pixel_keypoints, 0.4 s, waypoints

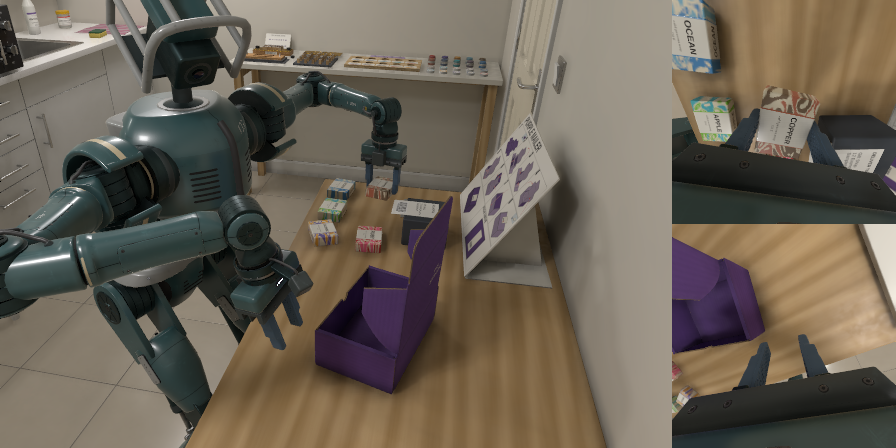R -77 166 828, 23 80 55, -47 59 -66, 40. L 124 -100 1422, -1 87 49, 90 21 -37, 62. Base. Camera 706, 1 -87 -50

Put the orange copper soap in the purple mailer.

R427570500 L537394389546470388523456400 B500500500
